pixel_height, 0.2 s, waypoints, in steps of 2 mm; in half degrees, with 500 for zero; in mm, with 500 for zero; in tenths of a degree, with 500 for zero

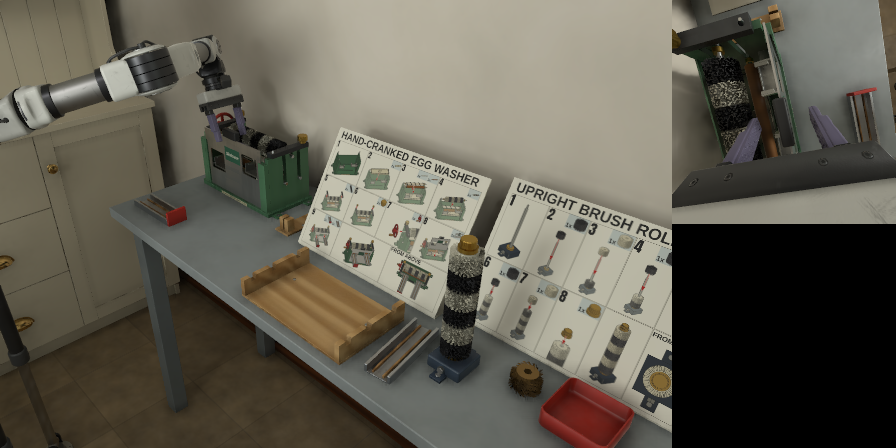R -286 555 1473, 23 94 -25, -72 -1 -70, 68. Base. Camera 1529, 0 49 87, 100 0 0

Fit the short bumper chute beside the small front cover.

R225124498505499502500 B500500500
